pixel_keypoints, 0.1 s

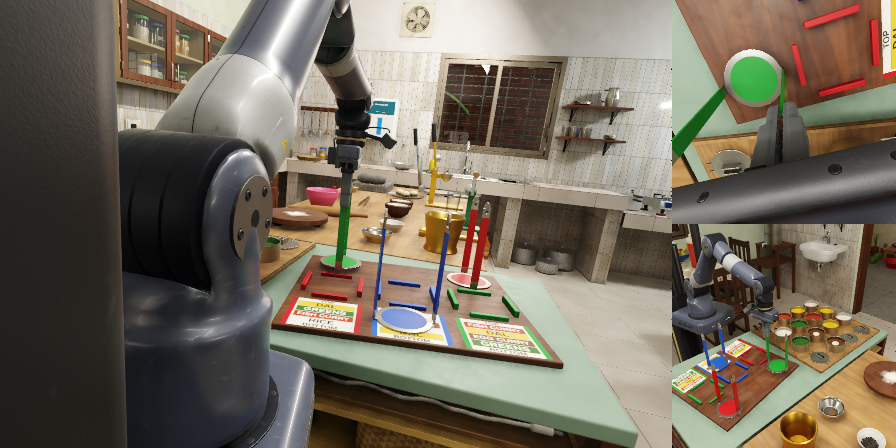R 20 -51 866, -9 97 21, -11 20 -97, 3. Base. Camera 316, 9 -97 -22

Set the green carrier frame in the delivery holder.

R521362482515445480516446487 B500500500
